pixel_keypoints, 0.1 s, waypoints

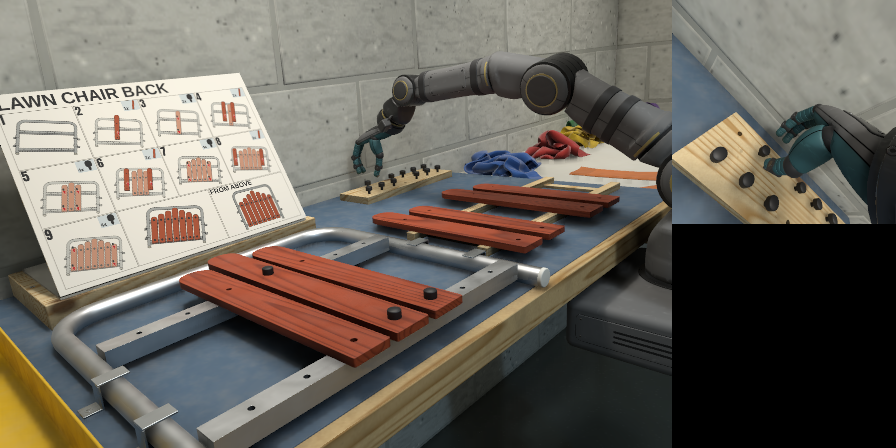R 76 -125 1263, 2 94 34, -72 -23 65, 34, tips 13 16 105, 20 62 105, 5 62 105. Base. Camera 289, -10 -96 -27

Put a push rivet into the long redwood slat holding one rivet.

R531356503535434509526430497t500513500i500488500m500487500 B500500500
